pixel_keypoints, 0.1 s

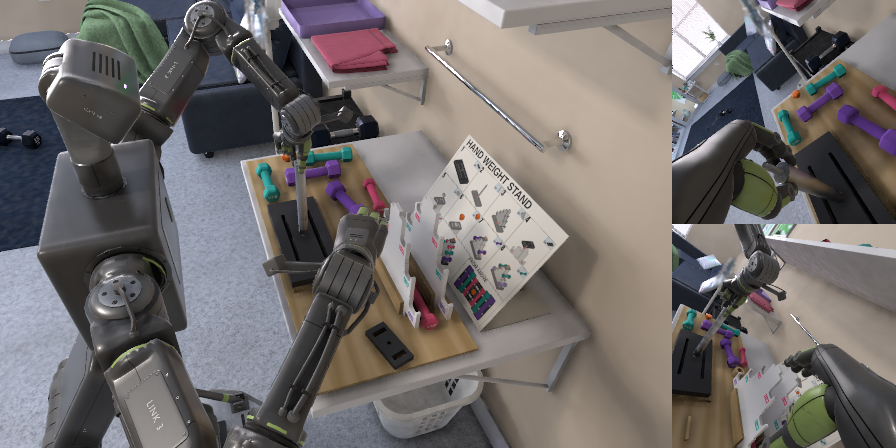R 31 49 850, 10 36 93, 17 -92 34, 96, tips 15 -12 123, 21 106 124, 4 106 125, -13 107 122, -28 104 102. L -86 -142 1198, 0 74 67, 29 64 -71, 16, tips 14 -32 123, 26 -62 125, 5 -64 125, -10 -43 56, -22 -42 51. Base. Camera 953, -1 -75 -66

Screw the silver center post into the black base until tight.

R512504500t500500500r500500500 L461346500464414504463407496t507462481i495520491m500520490r500501500l500500500 B500500500
